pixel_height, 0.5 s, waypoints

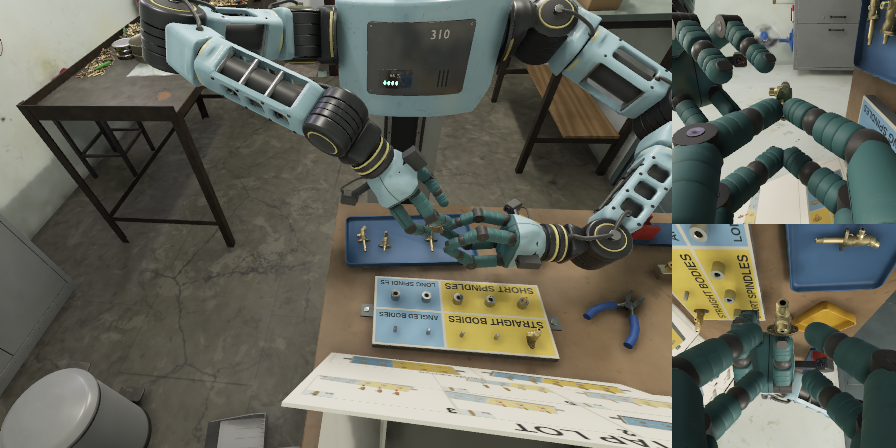R 129 423 399, 66 75 -7, 9 1 100, 26, tips 19 -21 131, 19 21 131, -19 20 131, -19 -21 131. L 160 456 375, -100 -2 9, -2 100 0, 0, tips 19 7 131, 19 -8 131, -19 -6 130, -19 6 130. Base. Camera 567, -4 74 67, 100 6 0

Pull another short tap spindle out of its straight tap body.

R420208156432417514504t500498500i500503500m500503500r500497500 L451233120445500505500t500491496i500516493m500512494r500489494 B500500500
